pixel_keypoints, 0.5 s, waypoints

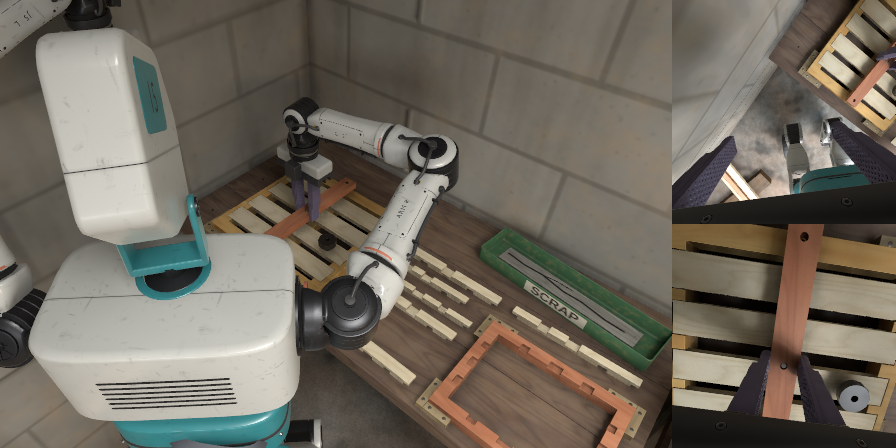R -69 -32 1188, 0 73 69, 74 46 -49, 36. L -388 -184 915, 1 72 69, 100 -4 3, 128. Base. Camera 858, -1 -73 -69

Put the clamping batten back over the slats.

R468427508467482501474488516 L269257500 B500500500
